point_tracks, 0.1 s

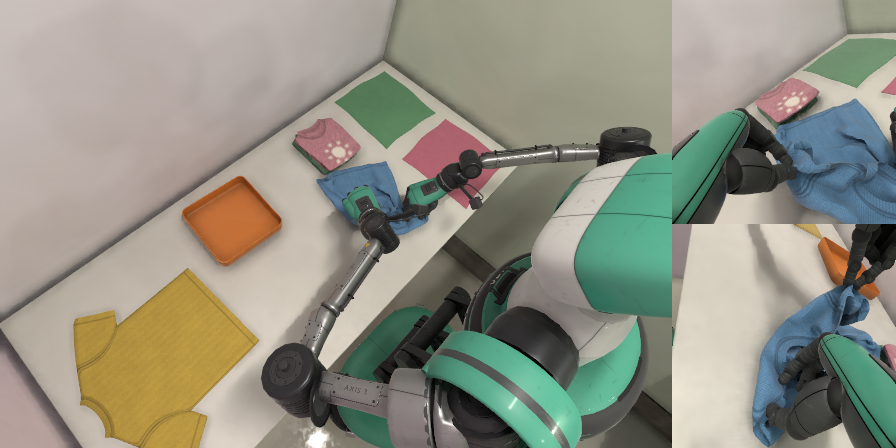R 227 -19 1137, -8 53 85, -97 17 -19, 13, tips 15 27 124, 15 66 125, 6 44 74, -10 40 67, -21 39 60. L 78 -44 1029, 5 17 98, 40 90 -18, 0, tips 15 -44 125, 16 -57 126, 7 -45 63, -10 -43 56, -22 -42 51. Base. Camera 992, 10 -46 -88
0: (425.1, 191.7, 1.035)
1: (419.2, 215.5, 1.140)
2: (408.4, 217.4, 1.133)
3: (0.015, 0.027, 0.124)
4: (0.015, 0.066, 0.125)
5: (0.006, 0.044, 0.074)
6: (-0.010, 0.040, 0.067)
7: (-0.021, 0.039, 0.060)
10: (366.0, 195.0, 0.911)
11: (366.5, 209.5, 1.028)
12: (363.3, 202.7, 1.031)
13: (0.015, -0.044, 0.125)
14: (0.016, -0.057, 0.126)
15: (0.007, -0.045, 0.063)
16: (-0.010, -0.043, 0.056)
17: (-0.022, -0.042, 0.051)
base: (0.000, 0.000, 0.000)

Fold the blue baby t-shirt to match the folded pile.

0: (424.9, 192.8, 1.039)
1: (419.0, 216.5, 1.143)
2: (408.3, 218.3, 1.137)
4: (0.015, 0.067, 0.125)
5: (0.005, 0.044, 0.074)
10: (366.1, 194.9, 0.911)
11: (366.6, 209.4, 1.027)
12: (363.4, 202.6, 1.031)
13: (0.019, -0.077, 0.108)
14: (0.023, -0.026, 0.109)
16: (-0.010, -0.043, 0.055)
17: (-0.021, -0.042, 0.051)
